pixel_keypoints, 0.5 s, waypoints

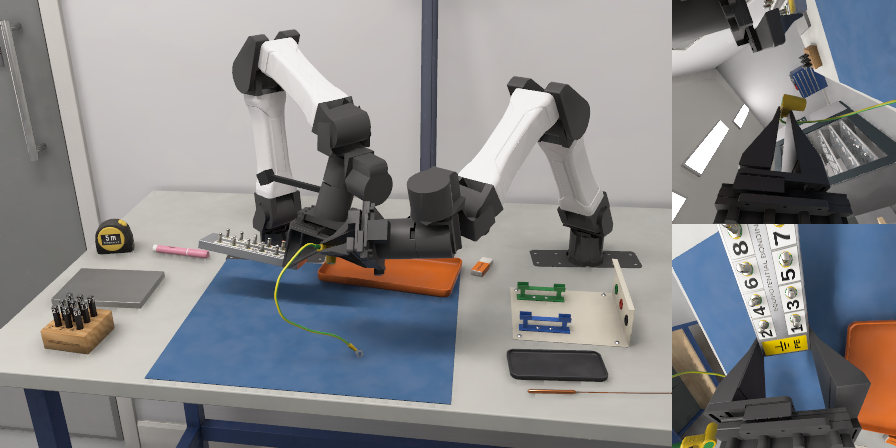R -74 56 1263, -26 93 27, 25 -20 95, 60. L -12 36 1110, -96 3 29, -5 96 -27, 10. Camera 1513, -4 -91 -41

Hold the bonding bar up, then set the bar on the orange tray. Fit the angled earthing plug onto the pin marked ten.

R495445528474549520468533512 L542511512468504523472480517
